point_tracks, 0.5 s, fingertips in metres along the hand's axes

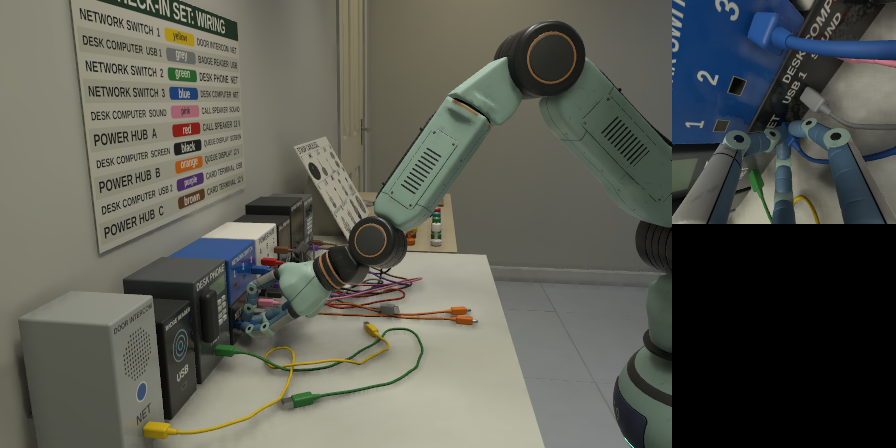R -142 156 881, -82 51 27, 54 84 9, 4, tips 0 -3 143, 13 7 146, -11 6 146. Base. Camera 381, -1 -98 -22
0: (307.3, 283.7, 0.849)
1: (243.7, 312.6, 0.880)
2: (252.0, 324.9, 0.882)
3 thumb: (0.000, -0.003, 0.143)
4 index: (0.013, 0.007, 0.146)
5 middle: (-0.011, 0.006, 0.146)
base: (0.000, 0.000, 0.000)

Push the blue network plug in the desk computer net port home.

0: (304.7, 284.4, 0.851)
1: (237.1, 306.9, 0.881)
2: (253.7, 331.4, 0.885)
3 thumb: (0.000, 0.012, 0.132)
4 index: (-0.025, -0.009, 0.114)
5 middle: (0.026, -0.010, 0.113)
